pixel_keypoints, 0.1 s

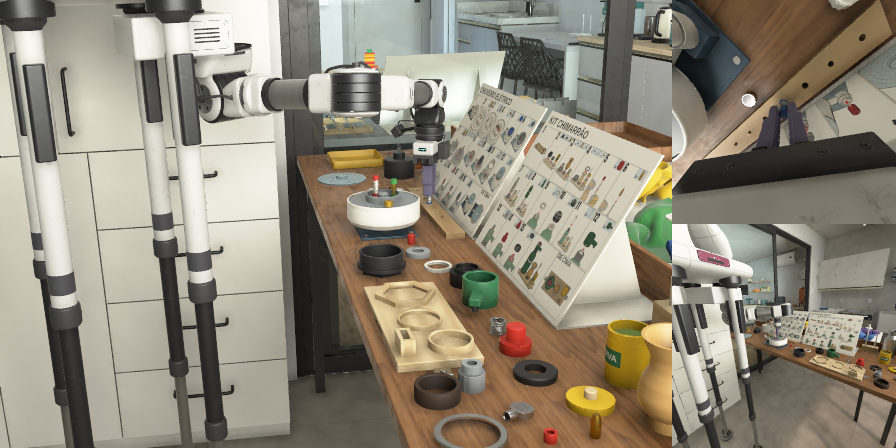R 218 -80 1867, 3 96 29, 38 -28 88, 12. Base. Camera 527, -3 -96 -29

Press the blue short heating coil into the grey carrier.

R592366498590444500592440496 B500500500
